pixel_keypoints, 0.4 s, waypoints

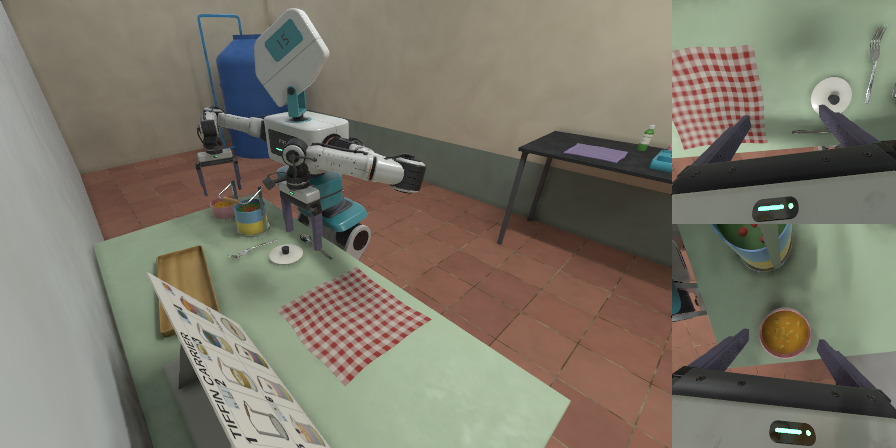R -484 -147 1360, 3 86 50, -91 23 -35, 128. L -99 37 955, 3 86 51, -68 -36 64, 128. Base. Camera 666, -2 -86 -51

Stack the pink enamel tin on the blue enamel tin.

R381411508404446508369455508 L463463500 B500500500
